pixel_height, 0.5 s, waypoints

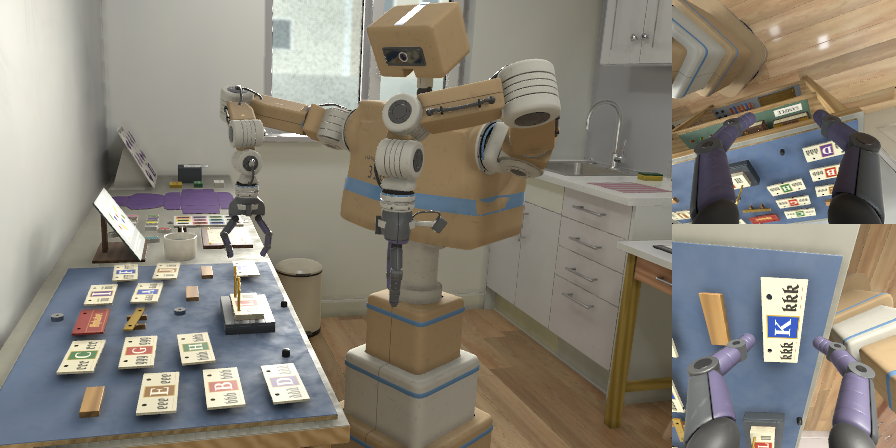R -217 451 1605, 0 100 -1, 97 0 26, 68, tips 0 -42 146, 0 42 146. L 114 367 1087, 0 100 0, -2 0 -100, 68, tips 0 43 146, 0 -42 147. Base. Camera 518, 1 22 97, 100 -3 0

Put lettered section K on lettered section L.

R245251066500500501499t500500500i500500500 L392289151500500500501t500500500i500499500 B500500500
